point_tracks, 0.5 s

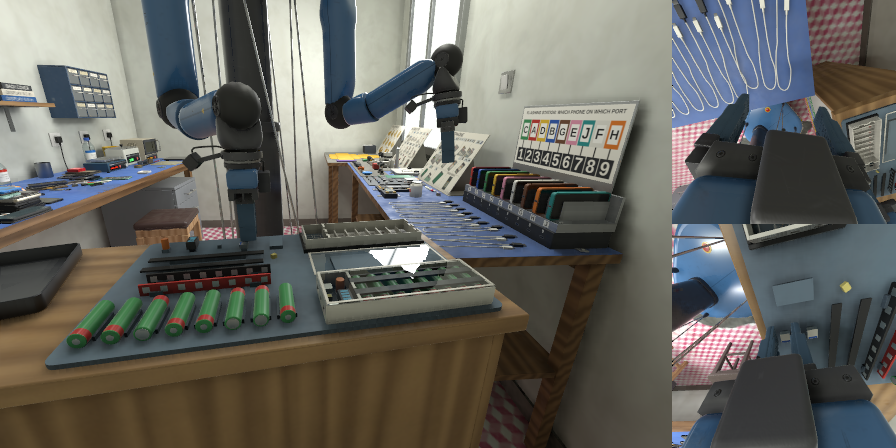R -167 14 587, -1 94 33, 20 33 -92, 21. L 289 -174 791, 11 96 25, -33 27 -91, 94. Base. Camera 1102, 1 -94 -33
0: (242.2, 167.5, 0.547)
1: (248.3, 226.8, 0.606)
2: (247.0, 234.3, 0.568)
10: (446.0, 106.2, 0.761)
11: (447.2, 157.1, 0.739)
12: (447.0, 154.0, 0.842)
base: (0.000, 0.000, 0.000)

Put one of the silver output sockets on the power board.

0: (242.2, 167.8, 0.547)
1: (248.1, 228.9, 0.596)
2: (247.4, 232.6, 0.578)
